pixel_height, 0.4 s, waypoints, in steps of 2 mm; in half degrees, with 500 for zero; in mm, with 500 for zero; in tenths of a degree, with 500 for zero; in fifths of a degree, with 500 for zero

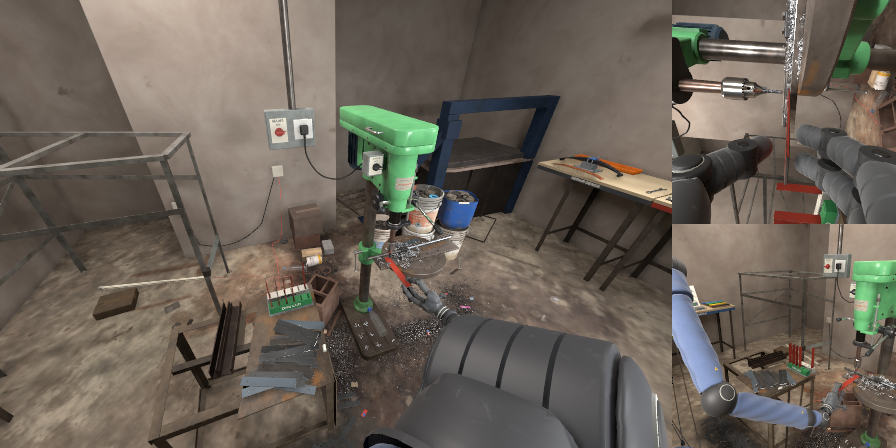R 341 889 875, -57 -6 82, -3 100 5, 21, tips 0 -23 176, 15 21 178, -15 22 178. Base. Head -45 32. Camera 1084, 0 53 85, 100 0 0

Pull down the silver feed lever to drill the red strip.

R414288102501501501504t500498500i500503500m500502500 B500500500 E501500
